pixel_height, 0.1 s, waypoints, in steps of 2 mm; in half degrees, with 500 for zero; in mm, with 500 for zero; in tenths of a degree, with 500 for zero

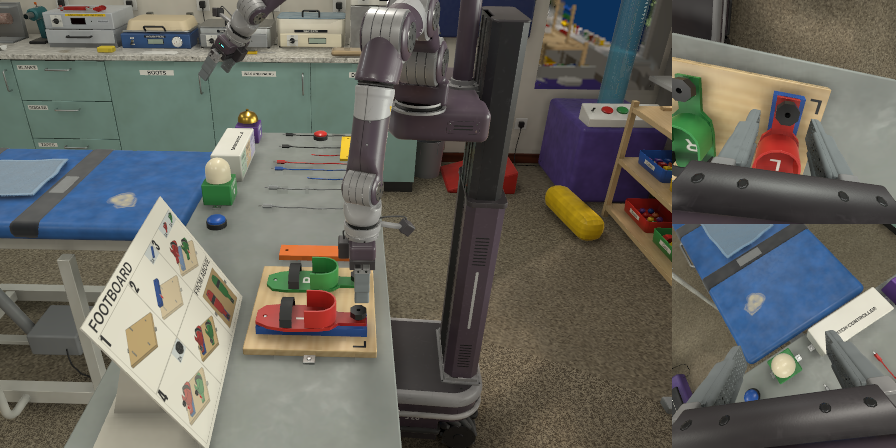R -340 378 1567, -56 78 28, 44 0 90, 91. L 54 652 904, 2 100 -1, -2 -1 -100, 54. Base. Camera 1571, 0 49 87, 100 0 0

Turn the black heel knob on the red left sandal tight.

R215069597 L375266474503501487516 B500500500
